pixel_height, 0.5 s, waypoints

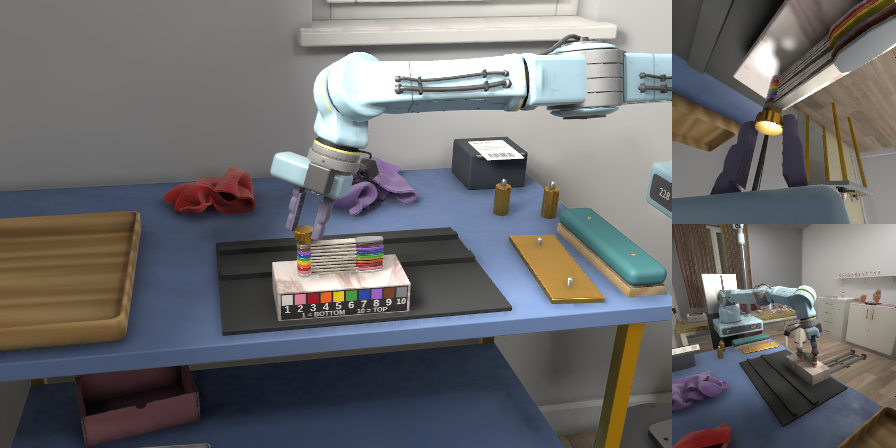R -25 420 926, -26 96 -14, 89 17 -43, 28. Camera 547, 0 41 91, 100 -1 0

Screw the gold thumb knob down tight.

R311230127484547495497
